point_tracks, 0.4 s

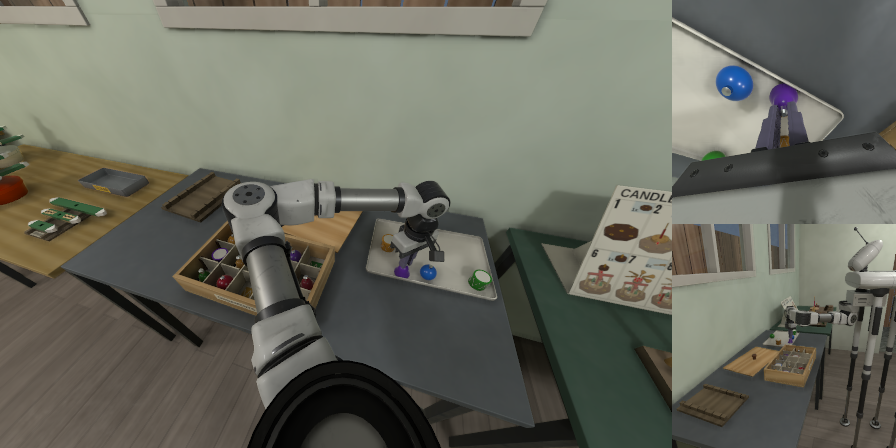R 199 108 639, -1 72 70, -89 31 -33, 11. Base. Camera 582, 0 -72 -70
0: (416.0, 232.1, 0.555)
1: (409.2, 259.1, 0.644)
2: (400.5, 263.0, 0.634)
base: (0.000, 0.000, 0.000)

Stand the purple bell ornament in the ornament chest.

0: (420.9, 216.8, 0.519)
1: (412.6, 247.7, 0.607)
2: (404.2, 251.4, 0.598)
